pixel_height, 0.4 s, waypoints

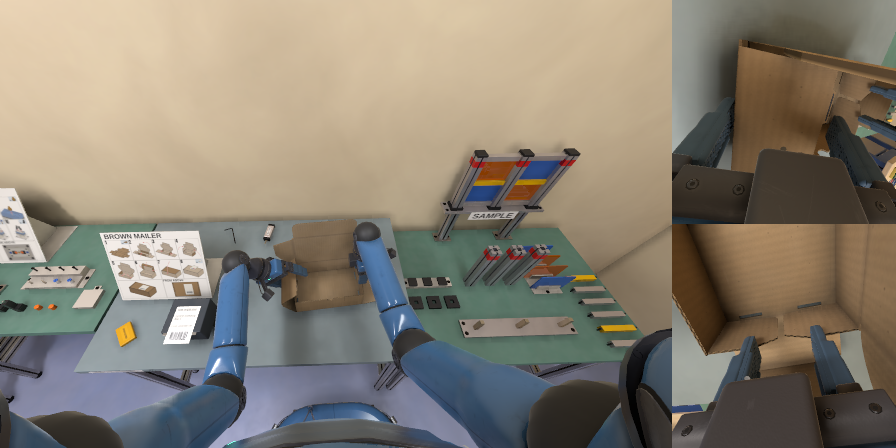R 87 789 453, 0 100 1, -15 -1 99, 52. L -149 776 427, 58 78 23, 79 -61 10, 94. Base. Camera 870, 0 76 66, 100 0 0

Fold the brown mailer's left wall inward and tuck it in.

R360274070499500500501 L295275099511493481500
